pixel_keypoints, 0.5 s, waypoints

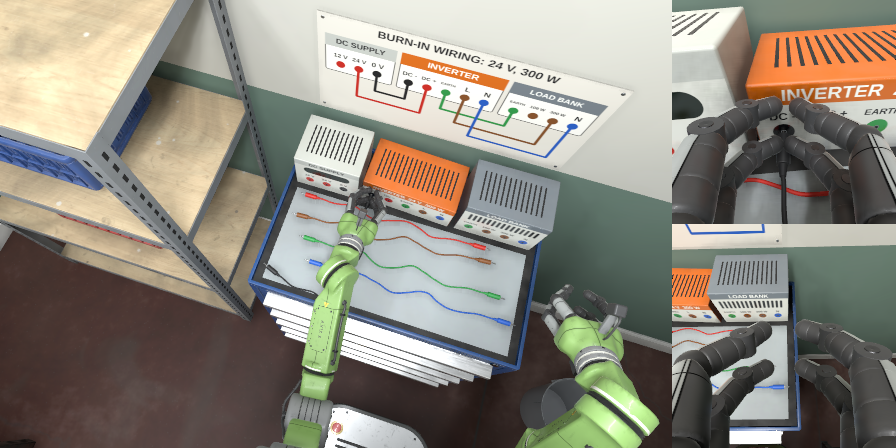R 424 138 832, 23 -45 87, 95 28 -10, 18, tips 18 -17 146, 18 17 147, -18 17 146, -18 -17 147. L 87 -68 1181, 33 -73 59, 92 38 -5, 4, tips 18 11 147, 18 -9 146, -18 -8 146, -18 8 146. Base. Camera 1141, 1 -36 -93

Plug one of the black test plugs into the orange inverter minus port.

R752679502723607502747618502t500500500i500500500m500500501r500500501 L517506506536457505530454506t501497499i500500501m500513494r500484492 B500499500
